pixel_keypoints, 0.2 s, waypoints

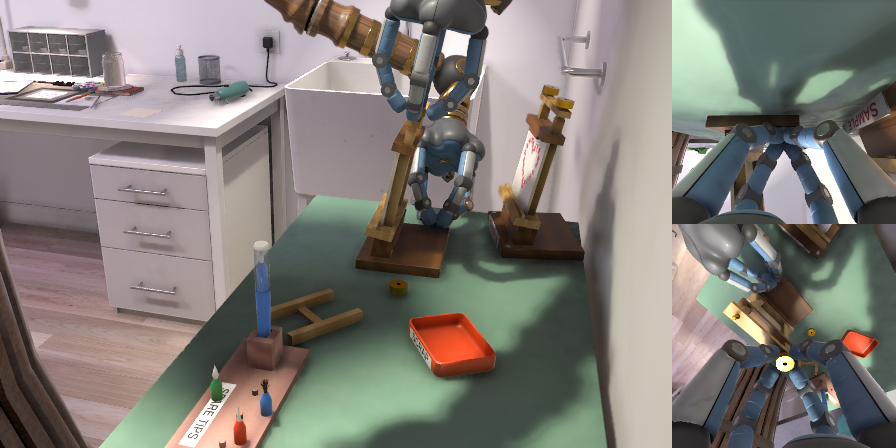R 112 -166 943, -17 89 42, -23 38 -90, 28, tips 0 -23 179, 24 0 178, 0 25 179, -23 -1 179. L 165 -9 1118, -18 90 -40, 80 37 47, 3, tips 0 11 175, 10 -1 176, -1 -12 177, -11 0 177. Camera 1283, 1 -92 -39

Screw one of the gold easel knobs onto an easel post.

R600187499581311508579328492t500491500i509500501m500507500r492500500 L608399500602495499594489502t500499500i495501497m501509496r507500496
